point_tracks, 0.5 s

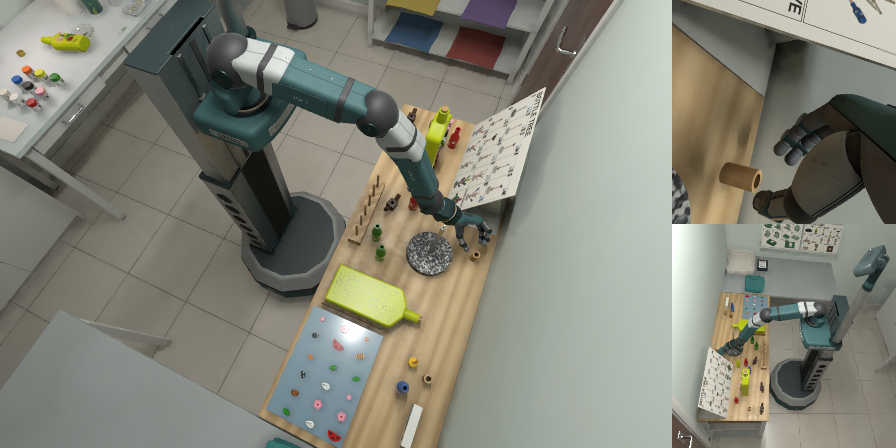R 441 65 1142, 32 87 37, 92 -38 11, 40, tips 15 20 124, 21 74 125, 4 74 125. Base. Camera 1163, -6 -40 -91
0: (466.1, 210.0, 1.097)
1: (464.8, 246.9, 1.138)
2: (481.1, 239.6, 1.145)
3: (0.015, 0.020, 0.124)
4: (0.021, 0.074, 0.125)
5: (0.004, 0.074, 0.125)
base: (0.000, 0.000, 0.000)

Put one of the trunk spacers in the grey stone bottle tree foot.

0: (467.2, 217.1, 1.118)
1: (465.6, 253.0, 1.159)
2: (481.8, 246.0, 1.166)
3: (0.015, 0.019, 0.124)
4: (0.021, 0.075, 0.125)
5: (0.004, 0.075, 0.125)
